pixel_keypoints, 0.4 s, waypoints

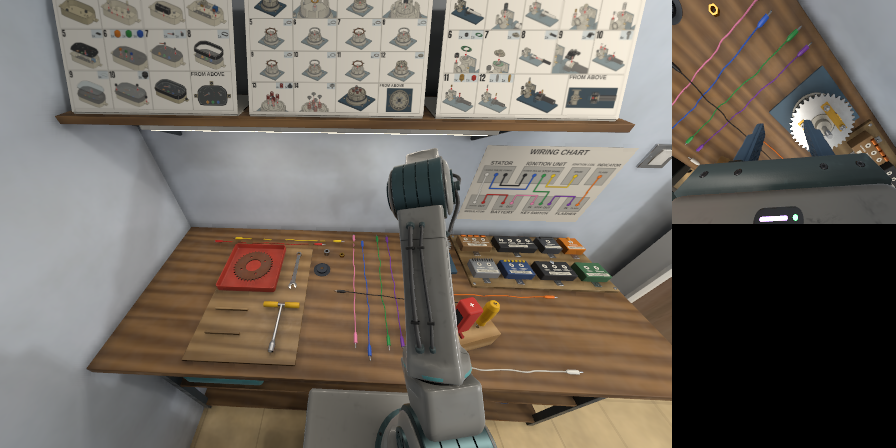R 281 12 856, 0 75 66, 63 -51 58, 55. Base. Head 2 41. Camera 761, 0 -75 -66

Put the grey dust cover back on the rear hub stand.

R534476504528525499535506507 B500500500
